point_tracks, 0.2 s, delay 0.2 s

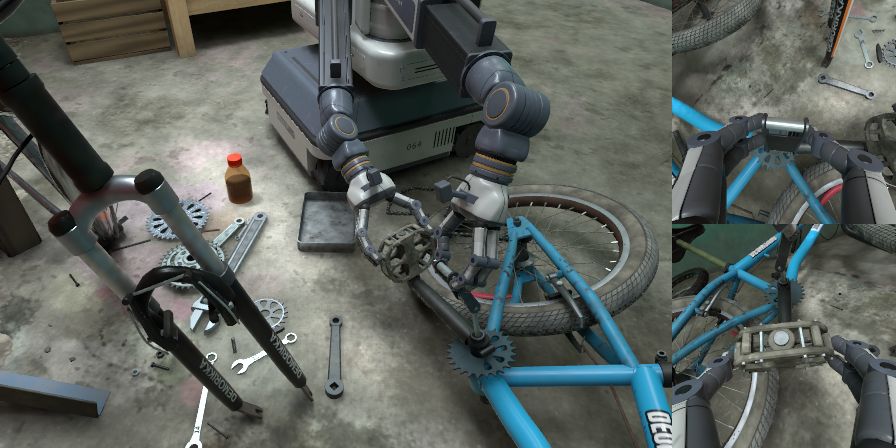R 121 34 891, 49 85 -21, -87 44 -24, 97, tips 0 -58 146, 12 56 147, -12 57 147. L 172 72 713, -29 92 26, -36 -35 86, 36, tips 0 27 145, 12 -26 146, -12 -27 146. Camera 821, 0 -75 -66
0: (367.6, 187.7, 0.916)
1: (426.3, 227.6, 0.904)
2: (373.4, 256.0, 0.877)
3: (0.000, -0.058, 0.146)
4: (0.012, 0.056, 0.147)
5: (-0.012, 0.057, 0.147)
10: (481.1, 195.9, 0.682)
11: (441.0, 263.8, 0.737)
12: (462.8, 280.7, 0.688)
13: (0.000, 0.027, 0.145)
14: (0.012, -0.026, 0.146)
15: (-0.012, -0.027, 0.146)

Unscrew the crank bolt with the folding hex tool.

0: (368.3, 187.8, 0.915)
1: (423.9, 229.6, 0.901)
2: (377.5, 254.4, 0.876)
3: (0.000, -0.020, 0.143)
4: (0.012, 0.022, 0.144)
5: (-0.012, 0.022, 0.145)
10: (479.2, 193.5, 0.711)
11: (443.5, 267.1, 0.729)
12: (465.3, 274.8, 0.696)
13: (0.000, -0.008, 0.130)
14: (0.012, -0.001, 0.137)
15: (-0.012, 0.000, 0.135)
